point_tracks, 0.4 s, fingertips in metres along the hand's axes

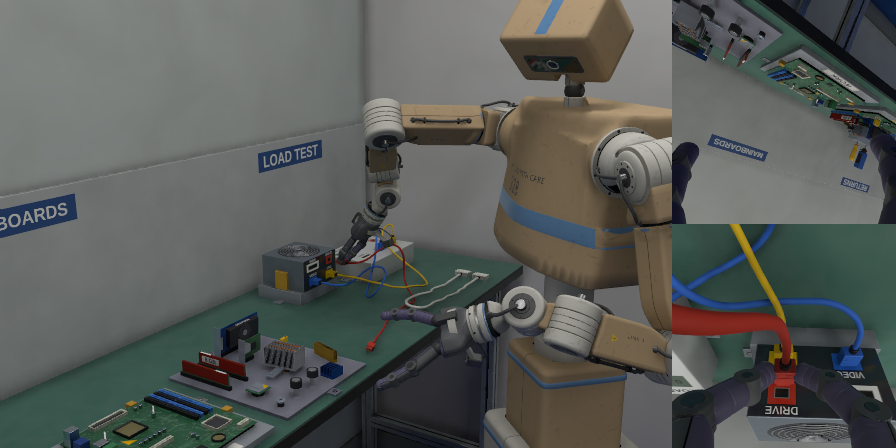R 26 94 1976, -44 74 51, -56 21 -80, 11, tips 0 -13 145, 0 14 146. L 83 203 1215, -89 29 35, -9 63 -77, 126, tips 0 75 146, 0 -74 147. Base. Camera 689, -2 -97 -25
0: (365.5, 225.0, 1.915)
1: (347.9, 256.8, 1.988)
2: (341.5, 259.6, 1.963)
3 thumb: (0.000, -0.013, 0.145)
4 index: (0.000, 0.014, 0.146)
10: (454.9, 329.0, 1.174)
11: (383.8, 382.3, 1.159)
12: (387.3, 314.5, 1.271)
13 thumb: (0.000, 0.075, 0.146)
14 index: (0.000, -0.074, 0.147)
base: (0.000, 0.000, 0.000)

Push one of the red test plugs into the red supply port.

0: (359.9, 225.1, 1.926)
1: (340.3, 256.3, 1.996)
2: (336.2, 258.2, 1.980)
3 thumb: (0.000, -0.001, 0.140)
4 index: (0.000, -0.006, 0.137)
